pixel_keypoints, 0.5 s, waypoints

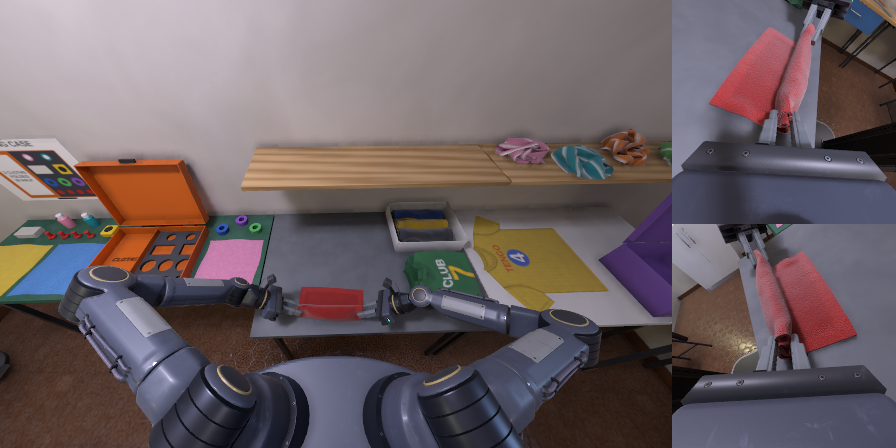R 93 313 800, -81 38 46, 24 -50 83, 18. L -139 308 807, 81 42 42, 18 50 -85, 18. Base. Head 0 48. Camera 843, 0 -67 -74

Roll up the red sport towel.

R556615508524628512526622502 L430608508462624511461618502 B500500500 E501500
